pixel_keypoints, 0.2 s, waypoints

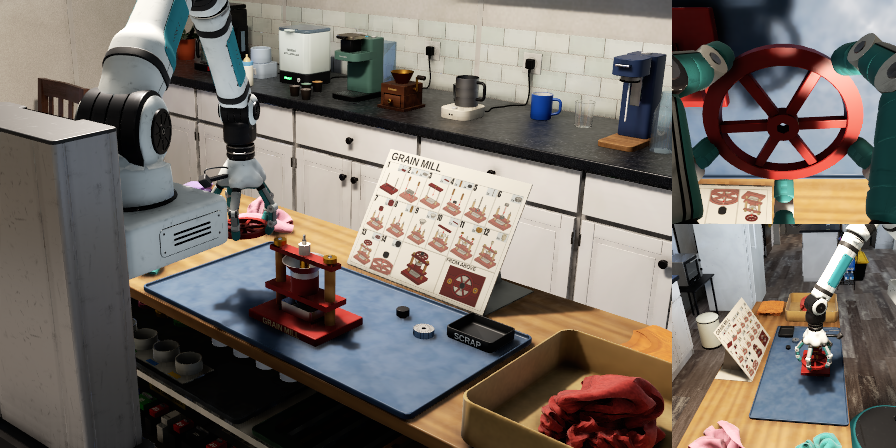R -201 0 1865, 0 94 33, 14 -33 93, 109, tips 0 -65 147, 60 -20 146, 36 49 146, -36 50 146, -59 -19 146. Base. Camera 804, 0 -94 -34

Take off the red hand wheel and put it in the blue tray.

R402451513398542518410515509t500509500i488504499m491490499r508489499l513505499 B500500500
